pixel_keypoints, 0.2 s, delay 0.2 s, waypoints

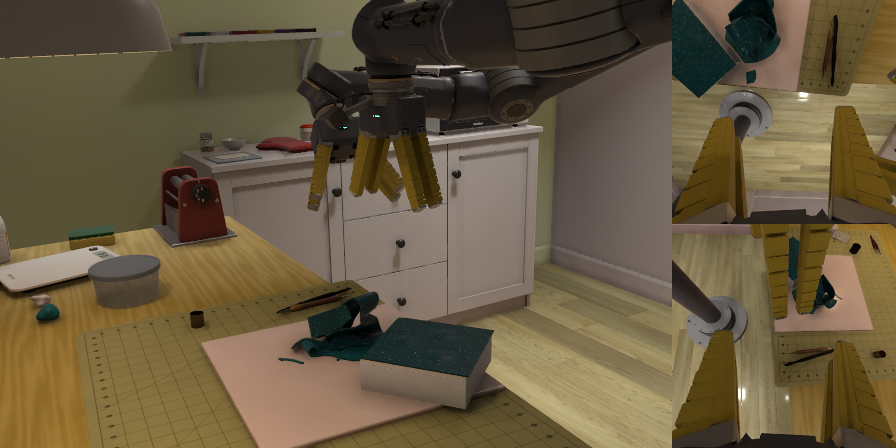R 36 -38 1072, 23 85 -47, -96 11 -26, 110. L 85 -33 969, 4 96 26, -58 -19 79, 110. Camera 406, -4 -96 -26

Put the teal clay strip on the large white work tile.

done
